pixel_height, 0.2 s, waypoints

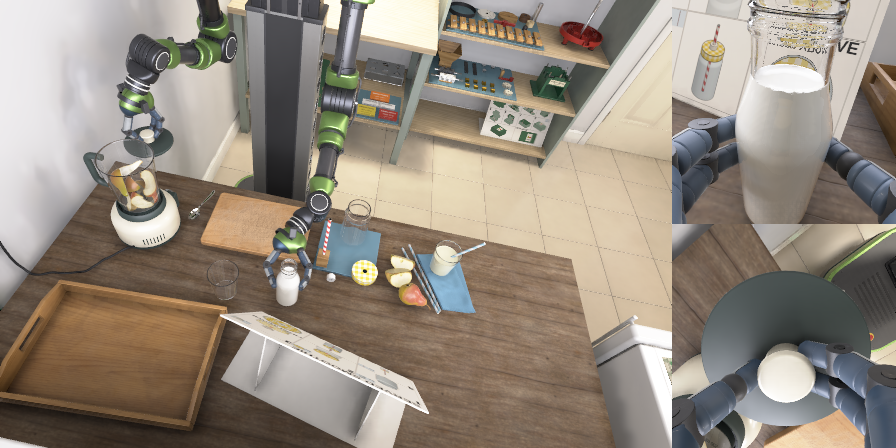R -445 827 934, 0 100 0, 63 0 78, 23, tips 0 -21 144, 12 18 146, -12 20 145. L -10 937 542, 2 26 -96, -100 0 -2, 52, tips 0 33 145, 12 -35 146, -12 -36 146. Base. Camera 1010, 10 78 62, 99 -12 0

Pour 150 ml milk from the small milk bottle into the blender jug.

R145134183500500500485t500532484i500476490m500473488 L284274109499502500485t500473492i500523495m500523495 B500500500
